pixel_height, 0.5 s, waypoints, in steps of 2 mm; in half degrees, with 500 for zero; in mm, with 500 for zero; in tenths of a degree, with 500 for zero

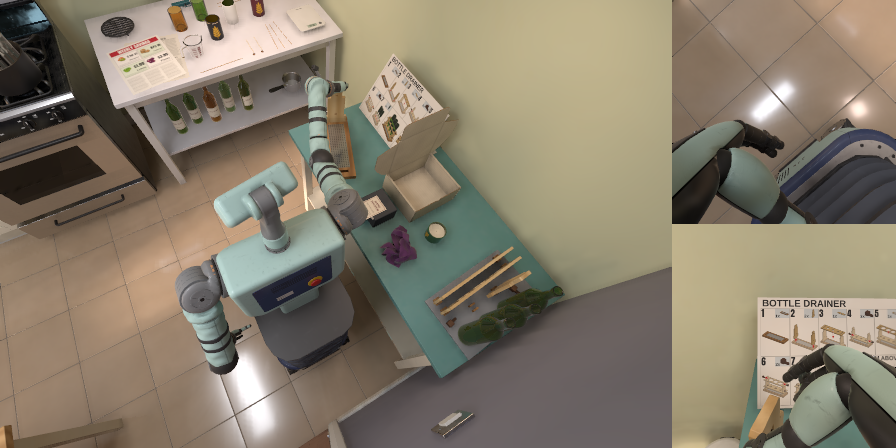R 49 997 1135, -6 73 69, 99 -2 10, 46, tips 13 -1 105, 13 79 106, 5 37 62. L -357 1568 197, 61 62 49, 56 -78 28, 81, tips 13 10 103, 18 -89 104, 3 -90 105. Base. Camera 2036, 4 90 43, 100 -4 0

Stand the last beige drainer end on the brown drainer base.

R363063578516515473501t500500500i500501500m500500500 Lt500500500i500500500m500500500 B500500500
